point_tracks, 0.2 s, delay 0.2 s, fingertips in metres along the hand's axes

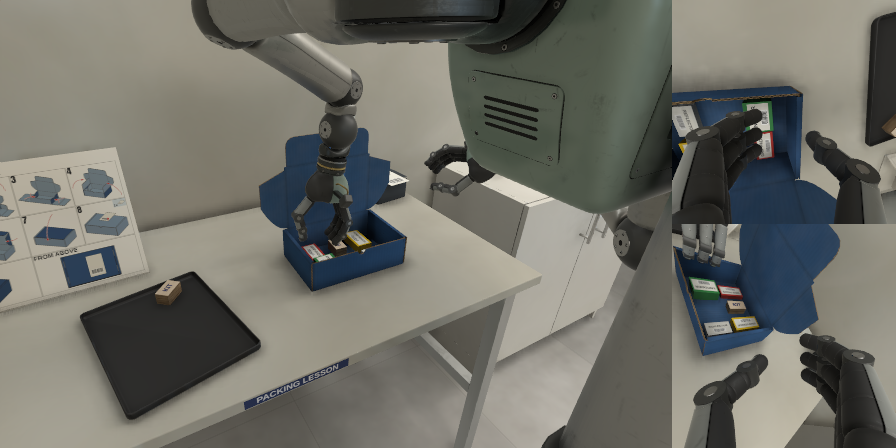R 244 -117 996, -80 20 56, 4 -92 39, 37, tips 0 -28 145, 23 26 147, 0 26 147, -23 27 146. L -39 22 904, -19 89 41, -91 0 -42, 50, tips 0 34 145, 23 -33 147, 0 -33 147, -23 -33 147. Base. Camera 577, 2 -88 -48
0: (485.0, 160.5, 0.928)
1: (435.9, 185.0, 0.985)
2: (434.6, 164.7, 1.006)
3 thumb: (0.000, -0.028, 0.145)
4 index: (0.023, 0.026, 0.147)
5 middle: (0.000, 0.026, 0.147)
6 ring: (-0.023, 0.027, 0.146)
10: (327.0, 182.1, 0.854)
11: (302.6, 233.0, 0.889)
12: (331.8, 232.6, 0.918)
13 thumb: (0.000, 0.034, 0.145)
14 index: (0.023, -0.033, 0.147)
15 middle: (0.000, -0.033, 0.147)
16 ring: (-0.023, -0.033, 0.147)
base: (0.000, 0.000, 0.000)

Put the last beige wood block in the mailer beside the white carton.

0: (484.1, 160.5, 0.927)
1: (435.1, 185.2, 0.984)
2: (433.7, 164.8, 1.006)
4 index: (0.023, 0.027, 0.147)
10: (272.9, 195.8, 0.792)
11: (254.0, 248.4, 0.840)
12: (285.2, 249.3, 0.852)
13 thumb: (0.000, 0.032, 0.145)
14 index: (0.023, -0.031, 0.146)
15 middle: (0.000, -0.030, 0.146)
16 ring: (-0.023, -0.030, 0.146)
